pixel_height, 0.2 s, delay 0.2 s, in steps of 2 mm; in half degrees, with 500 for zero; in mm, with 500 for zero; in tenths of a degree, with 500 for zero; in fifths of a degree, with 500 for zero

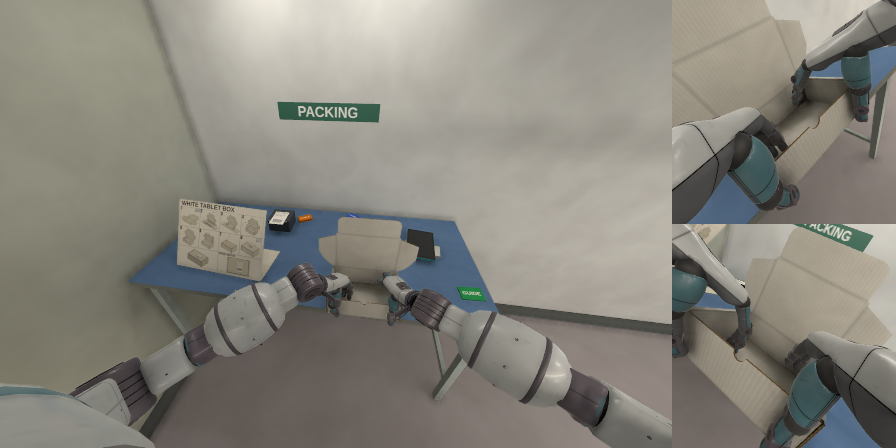R 178 703 503, -14 96 23, -15 -25 96, 119, tips 21 -15 151, 30 129 153, 6 130 154. L 21 709 496, 14 99 -4, -50 4 -87, 60, tips 21 -18 153, 30 -98 155, 6 -98 154. Base. Head 17 36. Camera 1550, 0 58 81, 100 0 0

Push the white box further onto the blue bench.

R384294423500500500500t500502501i500500500m500500500 L341297417500500500501t500500500i500500500m500500500 B500500500
